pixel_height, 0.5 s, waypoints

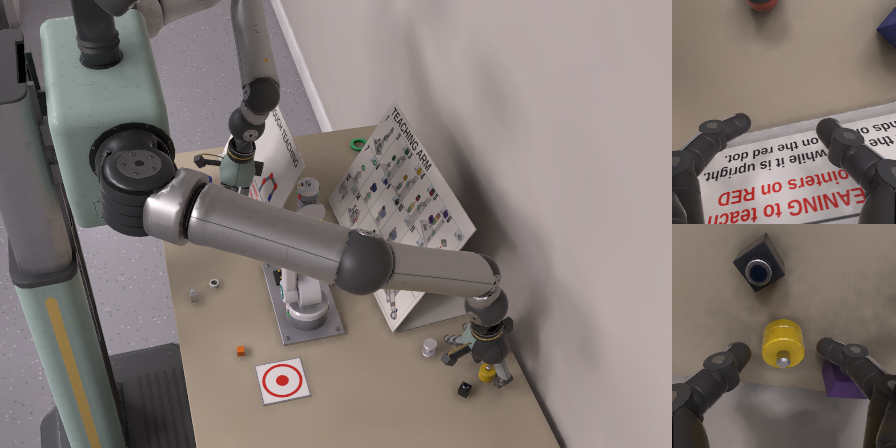R 340 1404 1007, 17 98 11, -52 0 85, 49, tips 0 -34 145, 23 98 133, 0 32 146, -23 98 133. L -201 1364 1424, -21 98 0, -2 -1 100, 49, tips 0 34 145, 23 -103 129, 0 -33 146, -23 -98 133. Base. Camera 1432, 2 71 71, 100 -3 0

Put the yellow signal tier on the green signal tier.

R486369022500500500471t500516496i500501498m500477495r500501498 L229202068500500500501t500500500i500500500m500500500r500495495 B500500500
